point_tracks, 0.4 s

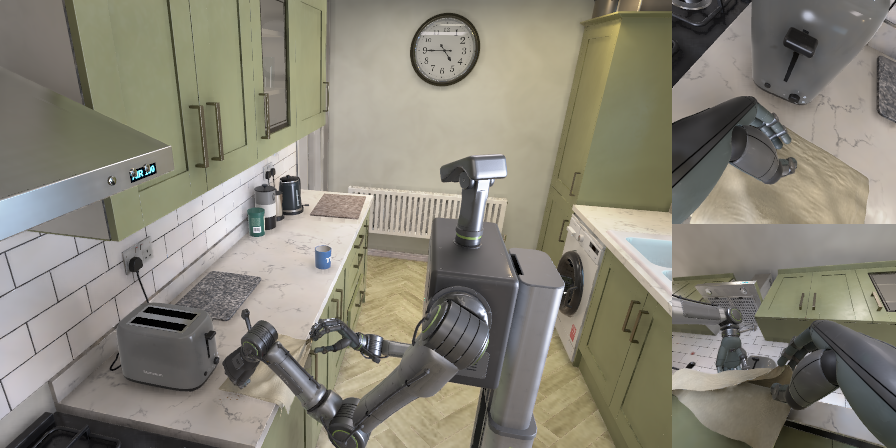R -63 407 1409, -88 26 -39, -14 -94 -30, 30, tips 18 32 148, 25 80 149, 5 80 149, -15 80 145, -33 82 130. L -271 429 1282, 15 36 92, 83 -55 8, 25, tips 18 -35 148, 25 -77 149, 5 -77 149, -15 -77 145, -32 -80 130. Camera 1828, 2 -93 -37
0: (347.3, 329.7, 1.456)
1: (317.7, 348.5, 1.416)
2: (315.4, 335.9, 1.401)
3: (0.018, 0.032, 0.148)
4: (0.025, 0.080, 0.149)
5: (0.005, 0.080, 0.149)
6: (-0.015, 0.080, 0.145)
7: (-0.033, 0.082, 0.130)
10: (233.0, 358.9, 1.172)
11: (253.8, 357.1, 1.284)
12: (241.5, 365.3, 1.281)
13: (0.018, -0.035, 0.148)
14: (0.025, -0.077, 0.149)
15: (0.005, -0.077, 0.149)
16: (-0.015, -0.077, 0.145)
17: (-0.032, -0.080, 0.130)

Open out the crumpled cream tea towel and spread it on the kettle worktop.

0: (354.2, 327.4, 1.468)
1: (325.5, 346.6, 1.428)
2: (323.0, 334.3, 1.414)
4: (0.025, 0.079, 0.149)
5: (0.005, 0.079, 0.149)
6: (-0.015, 0.081, 0.145)
7: (-0.033, 0.083, 0.130)
10: (233.0, 359.4, 1.173)
11: (253.8, 357.4, 1.285)
12: (241.6, 365.6, 1.282)
13: (0.018, -0.034, 0.148)
16: (-0.016, -0.080, 0.145)
17: (-0.035, -0.081, 0.130)
